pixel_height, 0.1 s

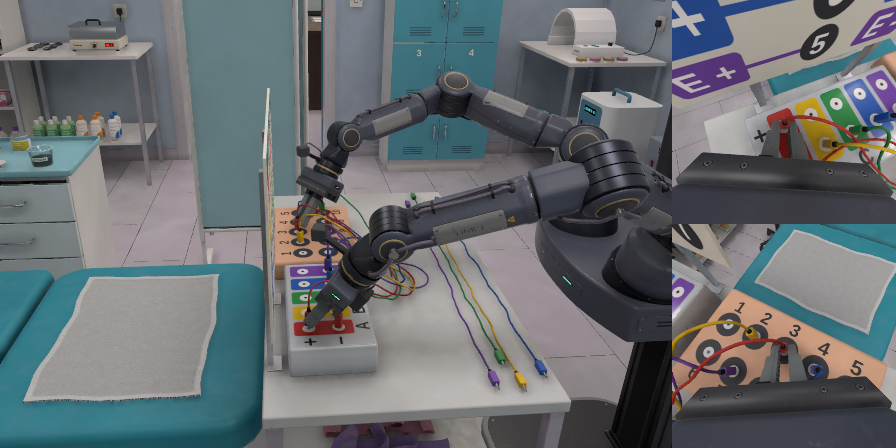R -76 600 1293, -45 82 -36, -62 0 78, 11. L -32 585 868, -54 82 21, 37 0 93, 11. Base. Camera 672, 0 43 90, 100 -1 0

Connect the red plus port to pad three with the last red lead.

R301223063500500499489 L314319079500500499489 B500500500
